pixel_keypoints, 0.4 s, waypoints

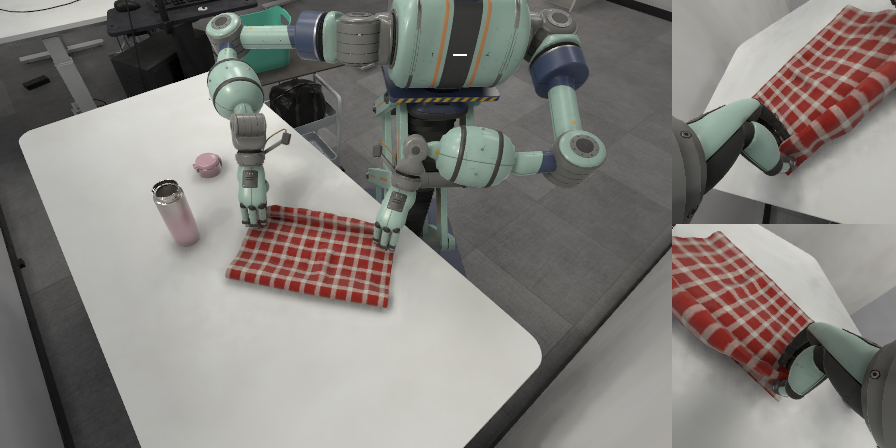R -181 -22 948, -1 56 83, 0 83 -56, 26, tips 15 26 124, 21 67 125, 4 67 126, -13 67 122. L 116 25 915, 3 56 83, 40 -76 51, 27, tips 15 -26 124, 21 -68 126, 4 -68 125, -13 -68 122. Camera 740, 2 -64 -77

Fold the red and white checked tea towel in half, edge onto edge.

R416416458424455465423482459t500497500i500504500m500503500r500504500 L555453466553489472546516467t500500500m500500500r500500500
